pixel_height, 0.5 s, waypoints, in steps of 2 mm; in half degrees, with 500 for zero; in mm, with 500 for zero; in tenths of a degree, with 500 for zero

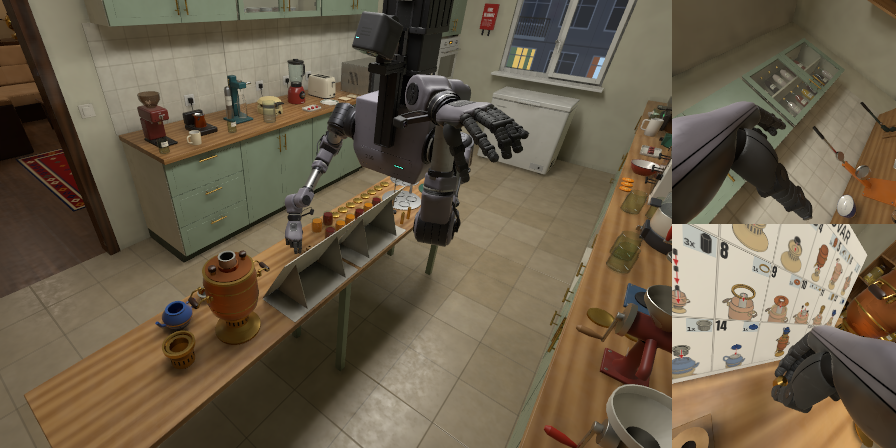R -137 1037 1333, 1 100 1, 6 1 -100, 11, tips 15 32 124, 21 58 125, 5 58 125, -12 41 57, -27 38 53. L 255 249 567, 35 69 -63, -8 69 71, 96, tips 15 12 123, 26 -105 124, 5 -106 125, -16 -106 122, -40 -102 103. Base. Camera 1117, 2 55 83, 100 -4 0

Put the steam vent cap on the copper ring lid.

R282245076499514500489t502511497i499493498m500496498r500501499l500501498 L479165434 B500500500
